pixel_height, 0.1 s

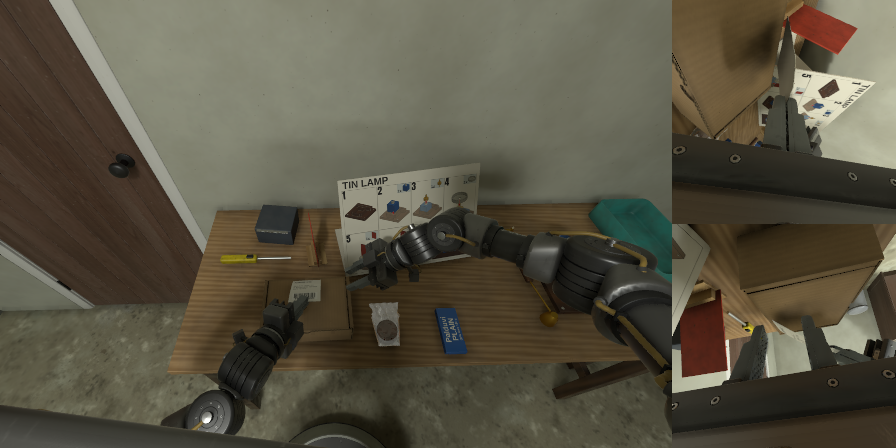R 39 676 383, -71 71 -2, 5 3 -100, 38. L -80 658 310, 38 43 82, -3 -88 47, 0. Base. Head 6 50. Camera 810, 0 77 64, 100 0 0

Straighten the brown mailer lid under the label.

R338283117500500500500 L302307132498500500502 B500500500 E499500
